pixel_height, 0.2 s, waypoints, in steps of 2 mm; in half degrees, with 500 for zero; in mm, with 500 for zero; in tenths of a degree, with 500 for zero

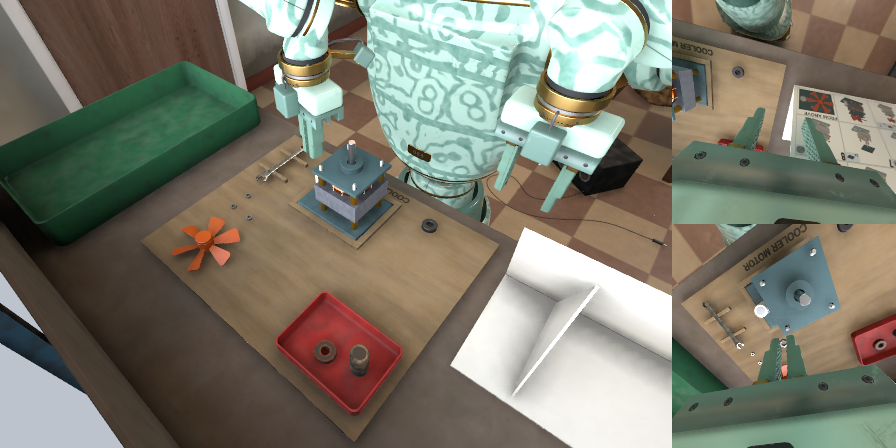R -50 391 494, 0 100 0, 56 0 -83, 9. L 234 364 359, 0 100 0, 76 0 -65, 52. Base. Camera 1375, -2 76 65, 100 3 0

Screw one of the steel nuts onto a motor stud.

R318144494500500499491 L525189506 B500500500
